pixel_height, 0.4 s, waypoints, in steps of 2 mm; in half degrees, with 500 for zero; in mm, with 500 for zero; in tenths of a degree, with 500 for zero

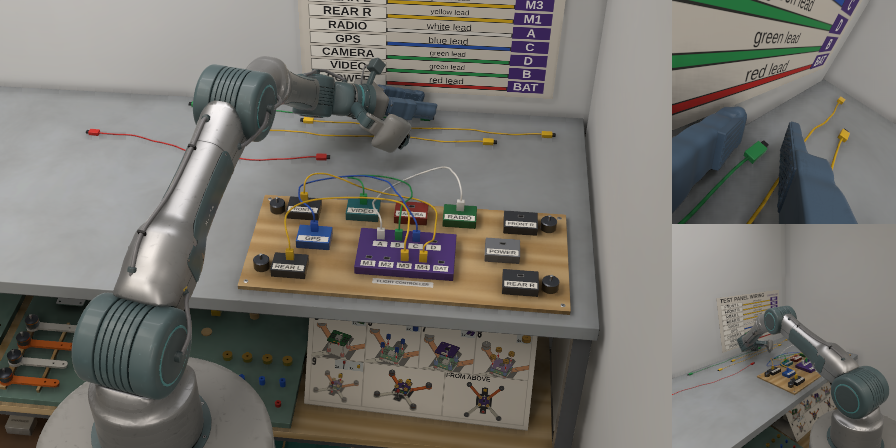R 150 1148 1680, 89 35 29, 35 -10 -93, 36. Base. Camera 1964, -2 65 76, 100 3 0

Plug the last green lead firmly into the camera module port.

R427109407500500501500
